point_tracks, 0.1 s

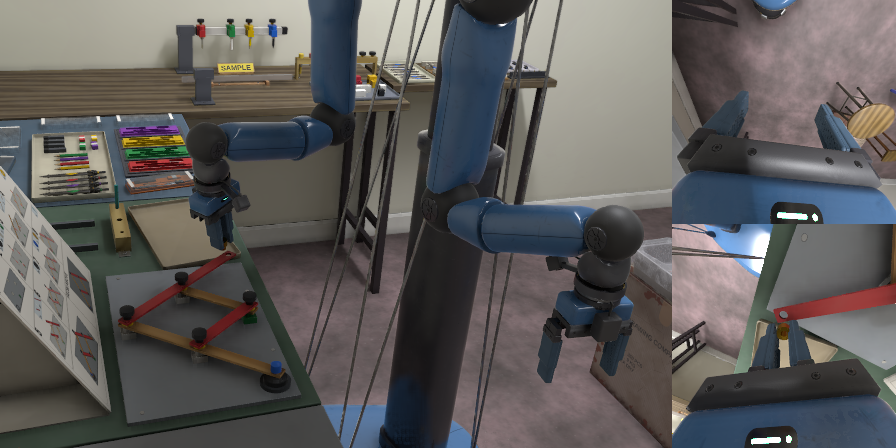R -228 30 1519, 3 79 61, -59 51 -63, 17. L 355 211 1120, -7 89 45, 97 -5 25, 94. Base. Camera 1604, 7 -89 -45
0: (213.0, 188.6, 1.446)
1: (227.1, 233.1, 1.531)
2: (214.3, 242.9, 1.508)
10: (595.1, 297.4, 1.066)
11: (610.5, 362.8, 1.134)
12: (541.7, 370.2, 1.106)
base: (0.000, 0.000, 0.000)

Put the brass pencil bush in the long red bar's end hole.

0: (218.0, 192.4, 1.444)
1: (231.1, 237.4, 1.527)
2: (220.0, 246.0, 1.506)
10: (595.2, 297.4, 1.066)
11: (610.6, 362.9, 1.134)
12: (541.8, 370.3, 1.106)
